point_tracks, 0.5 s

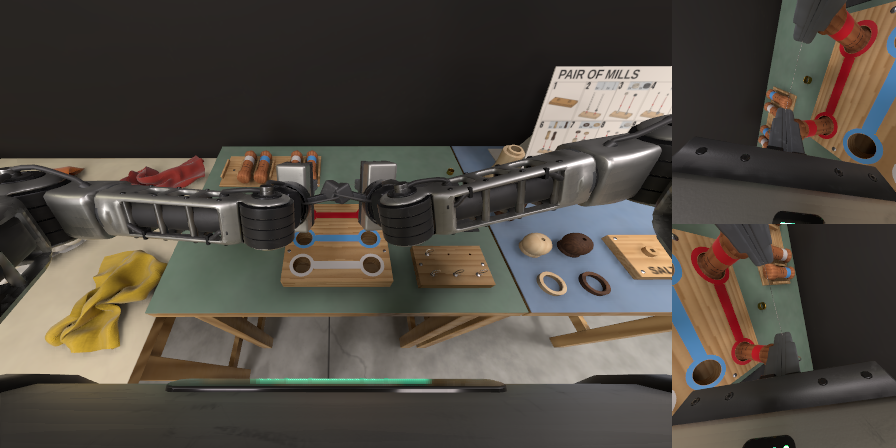R 52 -82 471, -17 -35 92, 0 -93 -35, 0. L -51 -81 468, 15 -37 92, 0 93 37, 0. Base. Head 0 55. Camera 487, 0 -57 -82
0: (379.7, 197.9, 0.361)
1: (359.4, 188.5, 0.475)
2: (359.9, 179.0, 0.468)
10: (291.5, 199.9, 0.358)
11: (310.8, 188.9, 0.471)
12: (310.5, 179.4, 0.464)
base: (0.000, 0.000, 0.000)
head: (0.001, 0.959)

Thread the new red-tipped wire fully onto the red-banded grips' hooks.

0: (381.0, 154.2, 0.351)
1: (359.8, 187.8, 0.464)
2: (359.6, 178.8, 0.468)
10: (289.4, 153.7, 0.346)
11: (309.3, 187.3, 0.461)
12: (309.5, 178.2, 0.465)
